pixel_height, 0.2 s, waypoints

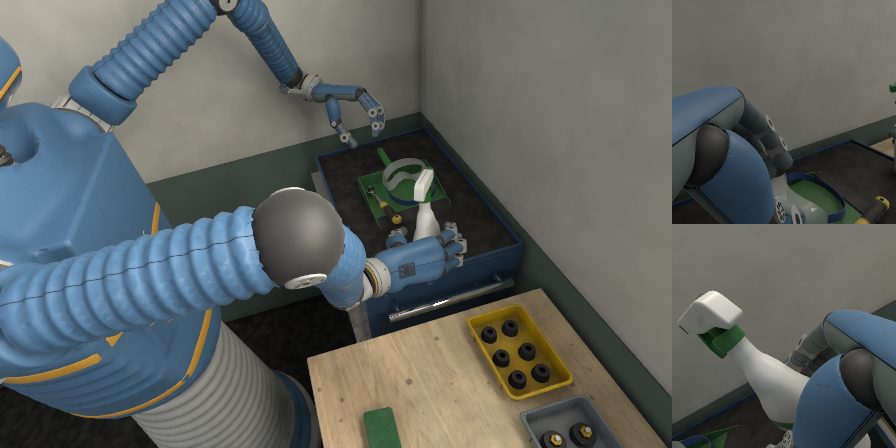R 123 749 704, 26 43 86, 97 -13 -22, 96, tips 26 14 198, 37 136 200, 7 136 200, -22 137 194. L -13 662 1073, 32 80 -51, -93 37 0, 54, tips 26 -35 198, 37 -115 199, 7 -115 200, -22 -115 194. Camera 849, -11 69 71, 99 15 0

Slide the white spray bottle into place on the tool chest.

R426240097509512500499t500500500i500500500m500500500r500500500 L346129229499503501501t499500500i500500500m500500500r500500500
